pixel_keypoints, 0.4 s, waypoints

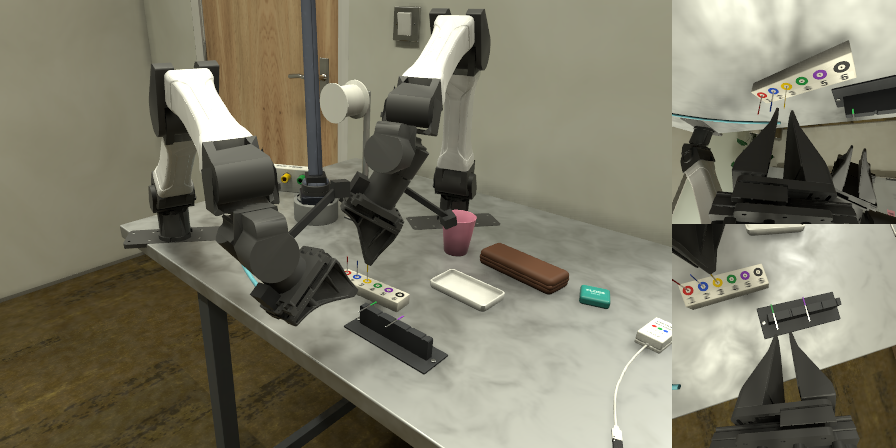R 16 90 714, 59 64 50, 60 6 -80, 14. L 57 54 840, -51 81 30, 8 40 -91, 14. Camera 453, 0 -91 -40

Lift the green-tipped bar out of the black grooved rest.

R479512518507600517522607526 L580416503551521477538509472
